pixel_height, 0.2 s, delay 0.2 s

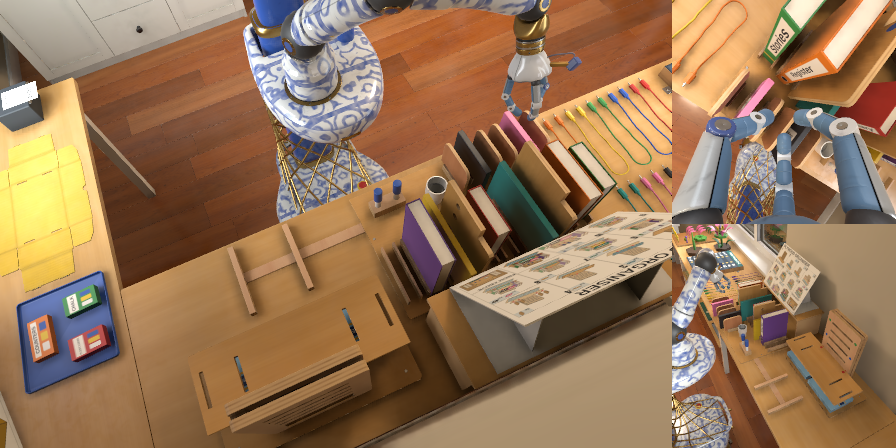R 385 905 705, 16 90 -40, -82 -11 -57, 27, tips 0 -22 147, 18 11 146, -18 11 146. Base. Camera 1129, -8 90 42, 100 9 0

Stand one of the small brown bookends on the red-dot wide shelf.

R533107161512516494501t500500500i500500500m500500500 B500500500
